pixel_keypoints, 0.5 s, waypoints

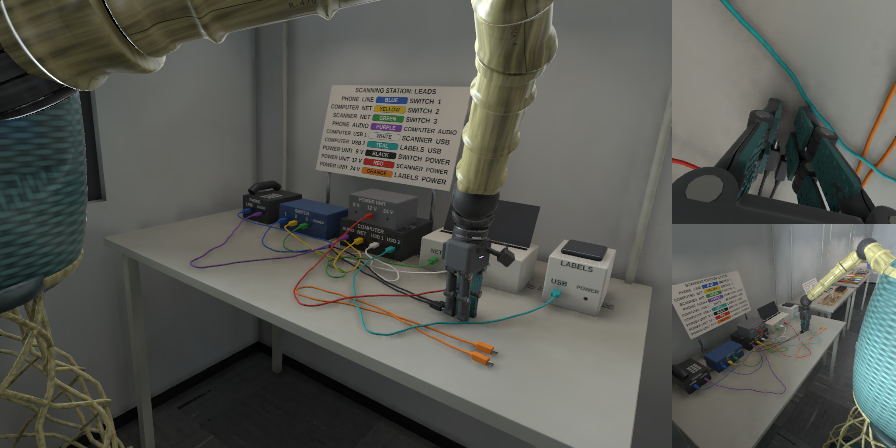R 253 169 872, -4 96 28, -74 16 -65, 17. Base. Camera 1188, 4 -96 -27

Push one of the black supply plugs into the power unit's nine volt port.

R631540499627621494621625506 B500500500
